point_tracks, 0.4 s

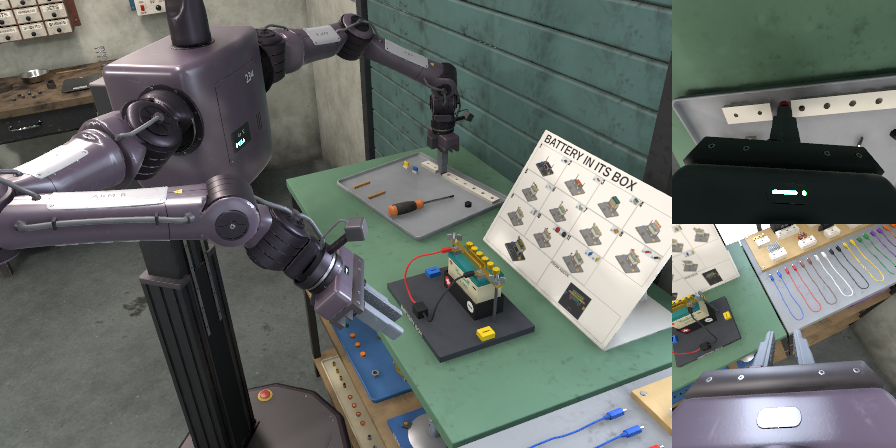R 79 138 808, 76 57 31, -5 53 -85, 26. L 320 -168 1720, 9 84 53, 34 48 -81, 0. Base. Camera 814, -8 -85 -52
0: (326.3, 274.4, 0.771)
1: (390.6, 310.1, 0.827)
2: (391.6, 331.9, 0.789)
10: (442.0, 129.9, 1.657)
11: (443.2, 168.4, 1.712)
12: (439.9, 165.7, 1.729)
base: (0.000, 0.000, 0.000)

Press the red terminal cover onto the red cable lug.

0: (326.3, 274.2, 0.771)
1: (390.6, 309.9, 0.827)
2: (391.7, 331.7, 0.789)
10: (437.9, 131.5, 1.652)
11: (439.1, 170.1, 1.708)
12: (435.9, 167.4, 1.724)
